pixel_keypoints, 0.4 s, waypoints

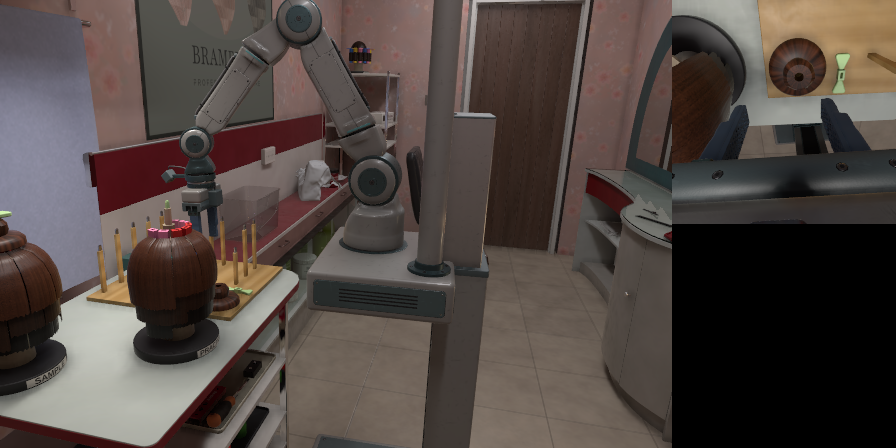R -313 29 1195, 3 97 26, 22 -26 94, 68. Base. Camera 1355, 2 -96 -27

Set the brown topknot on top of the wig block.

R379513542374591544389572541 B500500500
